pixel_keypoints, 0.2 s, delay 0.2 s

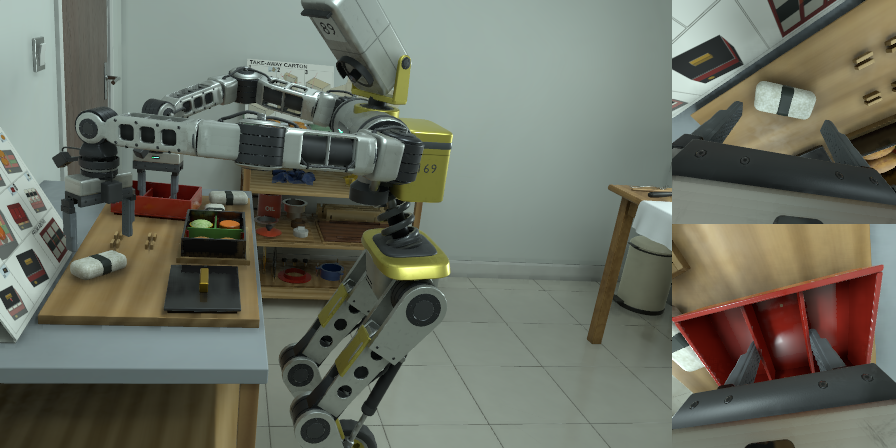R -438 -65 1590, -9 94 32, -100 -9 -3, 65. L -438 23 1202, -10 94 32, 57 -21 80, 110. Base. Camera 537, 10 -94 -32

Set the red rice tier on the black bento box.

R326361486340437484309432487 L264424500 B500500500
